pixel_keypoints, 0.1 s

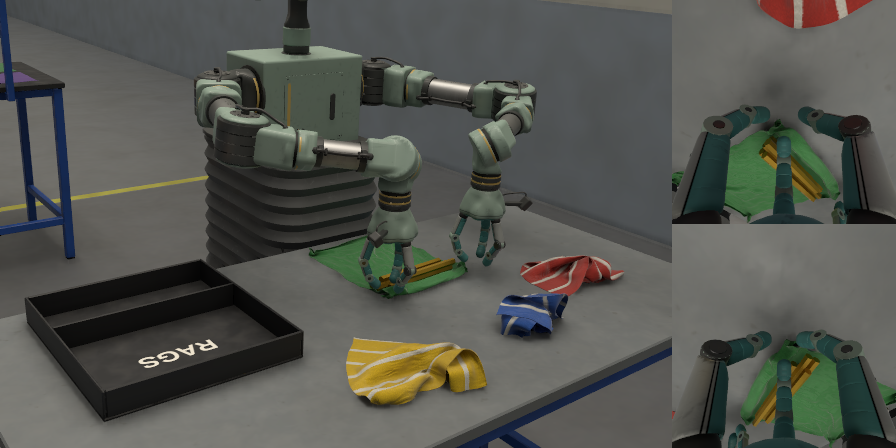R 102 108 1501, -3 94 34, -59 -30 75, 33, tips 0 -25 147, 21 12 147, -22 13 147. L 296 65 1652, -5 94 34, 59 30 -75, 37, tips 0 27 146, 23 -13 147, -23 -13 147. Base. Camera 655, 4 -94 -34

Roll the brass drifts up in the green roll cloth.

R556495500562592499542576501i500499500m500500500 L644464500649552500628538500t500499500i500500500m500500500 B500500500
